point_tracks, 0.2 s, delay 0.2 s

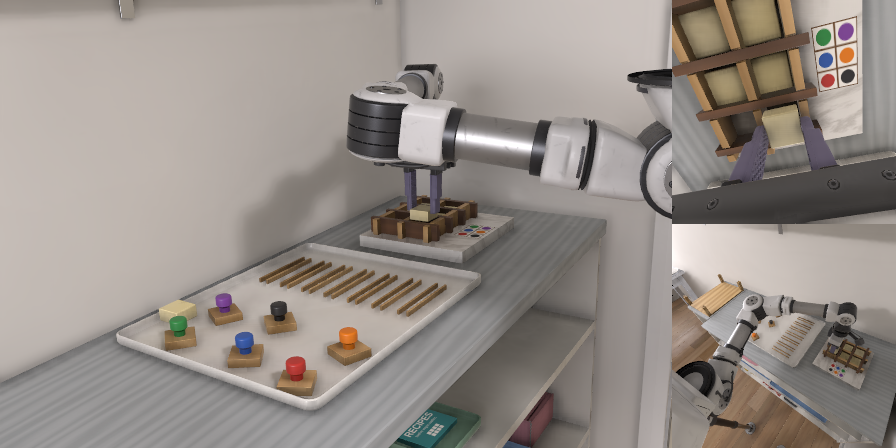R 163 -35 1308, 5 96 27, 81 12 -57, 37. Base. Camera 435, -6 -95 -29
0: (421.5, 140.1, 1.276)
1: (408.9, 202.5, 1.325)
2: (436.2, 205.8, 1.292)
base: (0.000, 0.000, 0.000)

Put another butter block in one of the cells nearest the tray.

0: (421.3, 146.8, 1.280)
1: (409.3, 208.8, 1.329)
2: (435.4, 212.1, 1.297)
